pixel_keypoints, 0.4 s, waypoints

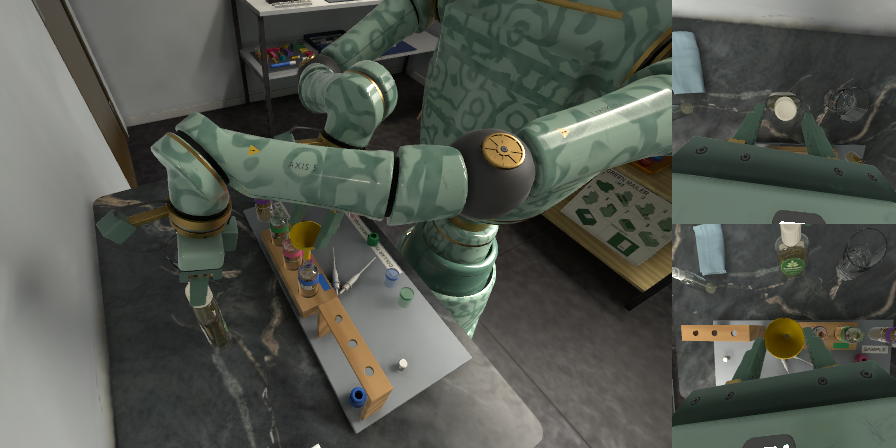R -43 8 525, -36 80 48, -66 -58 48, 53. L -200 80 477, -30 70 65, -32 -71 62, 52. Base. Camera 607, 6 -67 -74

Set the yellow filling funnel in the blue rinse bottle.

R500409507487529507461492503 L363494499359553500362615500 B500500500
